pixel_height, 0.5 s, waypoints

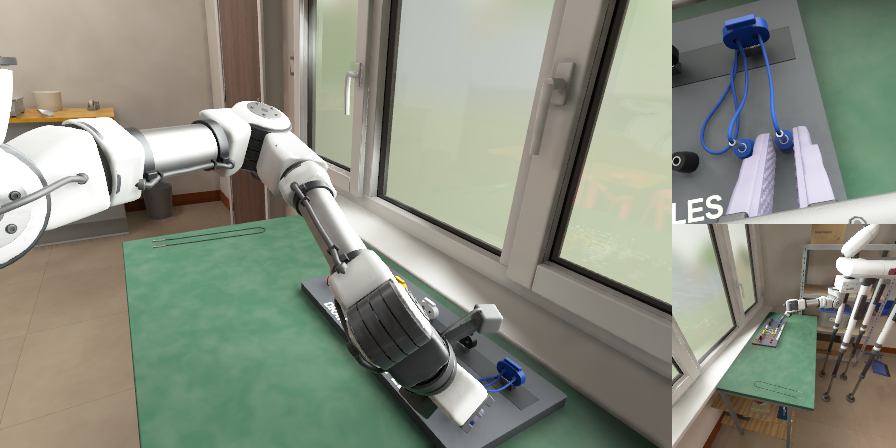R 182 399 379, 56 77 31, 48 0 -88, 16. Base. Camera 452, 1 37 93, 100 -3 0

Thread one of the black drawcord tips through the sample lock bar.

R467386084493500513500 B500500500
